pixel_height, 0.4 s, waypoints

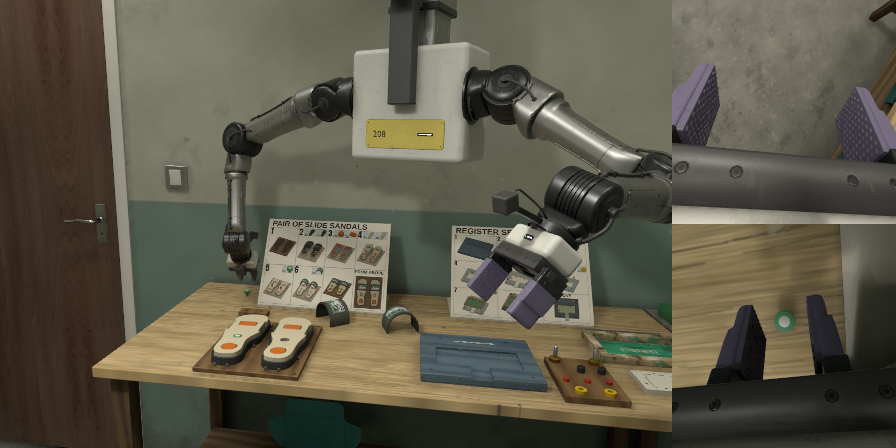R -296 495 1659, 9 78 62, 99 -1 -13, 35. L 223 222 640, -62 77 -14, -21 0 98, 94. Base. Camera 576, 0 19 98, 100 -1 0

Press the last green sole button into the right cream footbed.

R248273078501503501500 L500298354499501499500 B500500500
